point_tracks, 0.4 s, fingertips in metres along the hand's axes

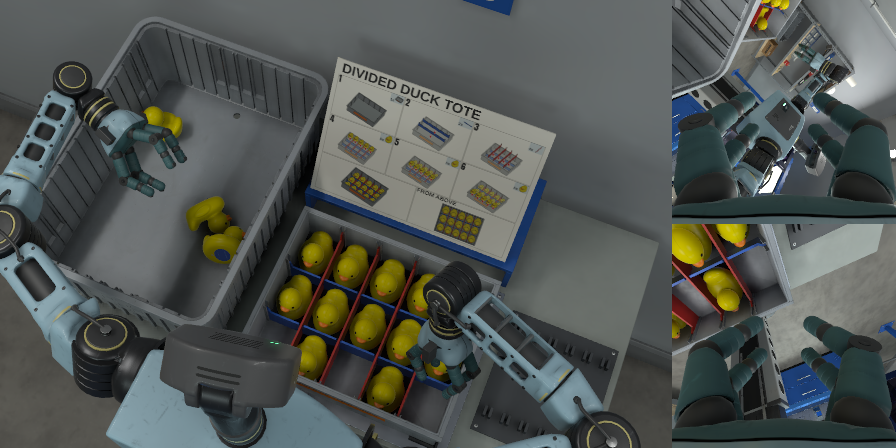R 177 256 1474, 1 71 70, 73 48 -50, 37, tips 19 -27 131, 19 26 131, -19 26 131, -19 -26 131. L -299 -88 1520, 72 69 -4, 60 -65 -46, 54, tips 18 35 131, 19 -35 131, -19 -35 131, -19 34 131. Base. Camera 1699, -1 -41 -91
0: (446.0, 330.5, 1.390)
1: (427.1, 365.9, 1.488)
2: (453.8, 385.0, 1.460)
3 thumb: (0.019, -0.027, 0.131)
4 index: (0.019, 0.026, 0.131)
5 middle: (-0.019, 0.026, 0.131)
6 ring: (-0.019, -0.026, 0.131)
10: (112.8, 124.8, 1.524)
11: (173.3, 157.4, 1.503)
12: (151.5, 186.6, 1.537)
13 thumb: (0.018, 0.035, 0.131)
14 index: (0.019, -0.035, 0.131)
15 middle: (-0.019, -0.035, 0.131)
16 ring: (-0.019, 0.034, 0.131)
base: (0.000, 0.000, 0.000)

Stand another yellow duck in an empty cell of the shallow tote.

0: (446.2, 330.6, 1.390)
1: (427.4, 366.0, 1.488)
2: (454.0, 385.1, 1.460)
3 thumb: (0.019, -0.026, 0.131)
10: (118.4, 126.4, 1.543)
11: (176.6, 167.1, 1.541)
12: (155.0, 186.3, 1.587)
13 thumb: (0.019, 0.035, 0.131)
14 index: (0.019, -0.035, 0.132)
15 middle: (-0.019, -0.034, 0.131)
